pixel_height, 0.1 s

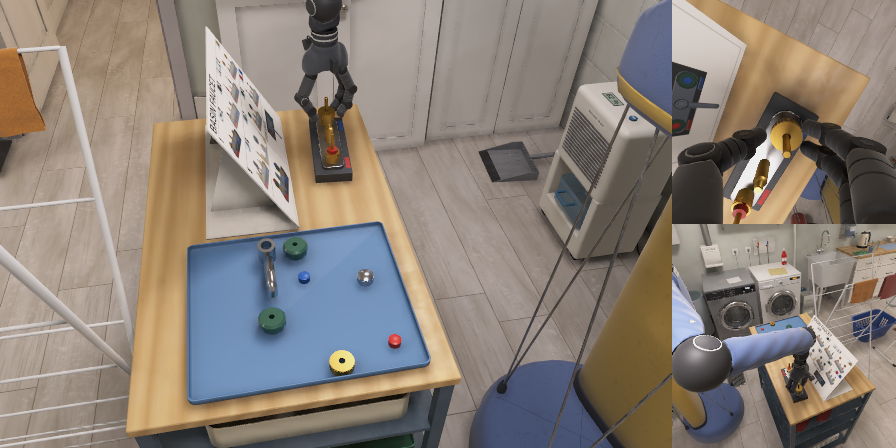R -24 762 1211, 0 100 0, 86 0 52, 45, tips 0 -34 177, 15 33 178, -15 33 178. Camera 837, 0 69 73, 100 0 0

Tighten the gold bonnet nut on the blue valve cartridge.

R325109076500500500501t500500500i500500500m500500500
